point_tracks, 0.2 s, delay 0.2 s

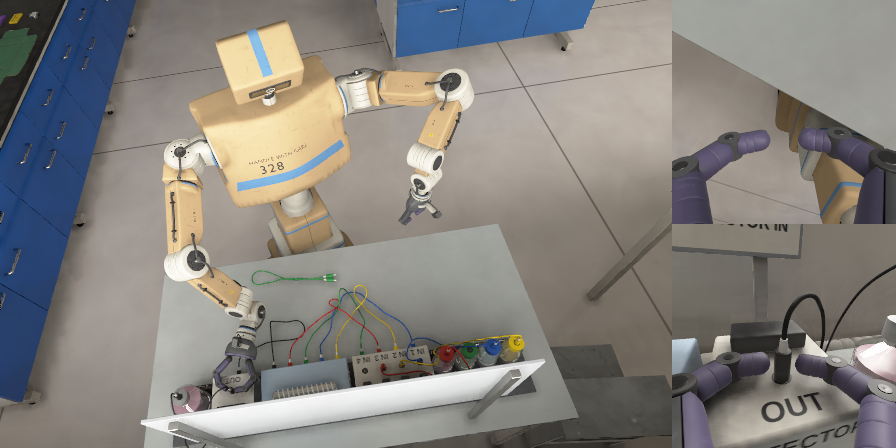R -295 469 1155, -17 86 -49, -98 -10 16, 19, tips 0 -19 129, 0 17 130. L 252 -22 1366, 0 47 88, -76 57 -30, 21, tips 0 19 130, 0 -19 131. Base. Camera 1312, -9 -55 -83
0: (241.0, 348.4, 1.214)
1: (235.6, 393.0, 1.152)
2: (222.4, 390.6, 1.158)
3: (0.000, -0.019, 0.129)
4: (0.000, 0.017, 0.130)
10: (418.2, 197.3, 1.260)
11: (407.4, 220.0, 1.359)
12: (416.3, 212.8, 1.372)
13: (0.000, 0.019, 0.130)
14: (0.000, -0.019, 0.131)
base: (0.000, 0.000, 0.000)

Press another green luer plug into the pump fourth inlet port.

0: (242.8, 337.6, 1.222)
1: (238.1, 381.3, 1.160)
2: (223.9, 378.9, 1.166)
3: (0.000, -0.020, 0.130)
4: (0.000, 0.019, 0.130)
10: (418.3, 197.3, 1.260)
11: (407.3, 220.0, 1.359)
12: (416.3, 212.8, 1.372)
13: (0.000, 0.020, 0.130)
